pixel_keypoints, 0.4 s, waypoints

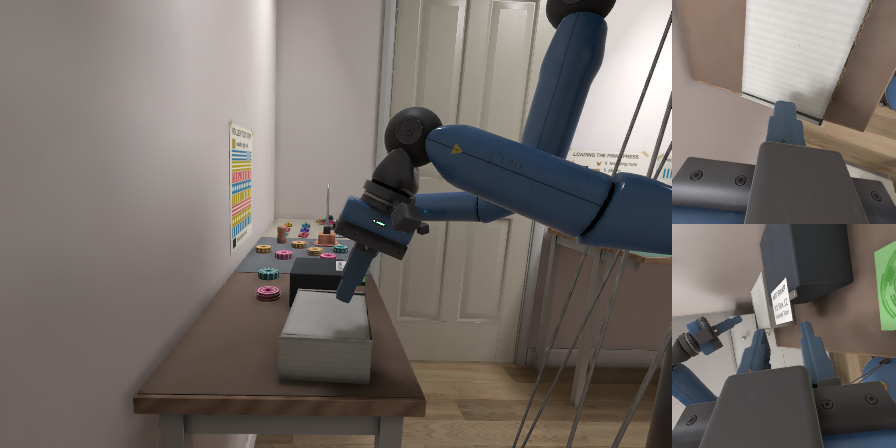R 73 58 837, -51 46 -73, -4 83 56, 34. L 13 92 502, -39 91 17, 92 39 5, 0. Base. Camera 1077, 4 -98 -17

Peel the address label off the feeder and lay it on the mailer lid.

R545512468523536464521565465 L544479500 B500500500
